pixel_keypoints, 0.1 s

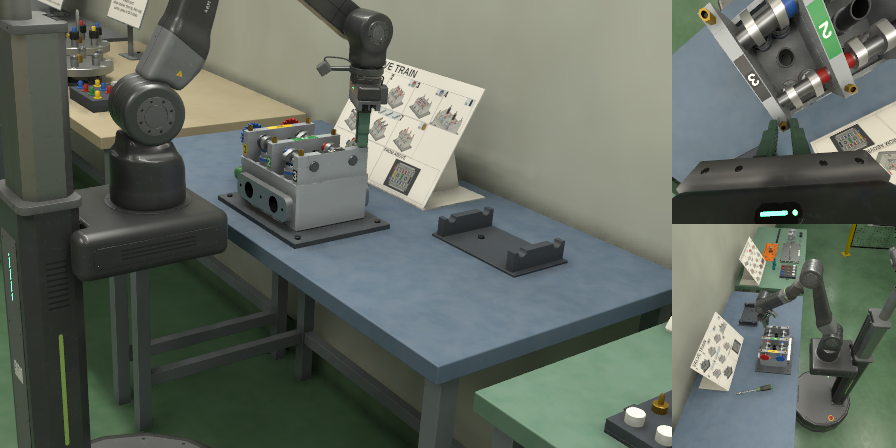R 53 -175 1864, -6 93 36, -14 -36 92, 17. Base. Camera 695, 5 -93 -36

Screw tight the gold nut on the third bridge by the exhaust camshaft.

R528288500527376503522370497 B500500500
